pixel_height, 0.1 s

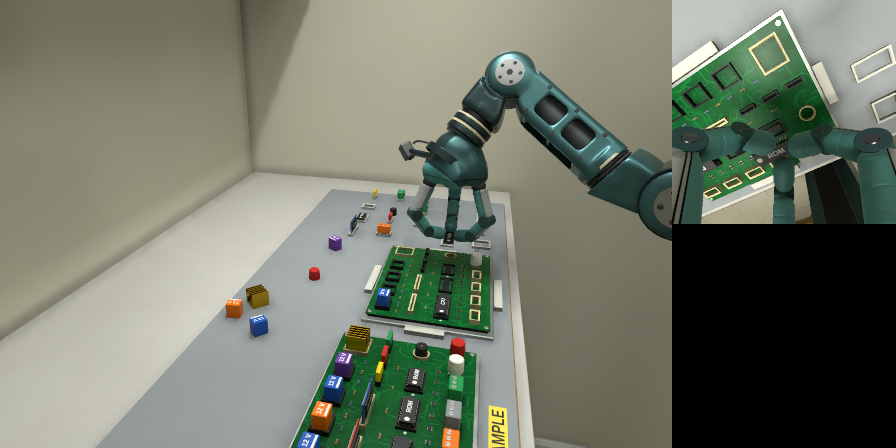R 174 317 710, 0 100 1, 97 0 25, 15, tips 0 -17 137, 12 7 136, -15 8 138. Base. Camera 388, 0 38 92, 100 0 0

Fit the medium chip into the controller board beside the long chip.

R448257058499500500485t500504498i498499499m506496496 B500500500
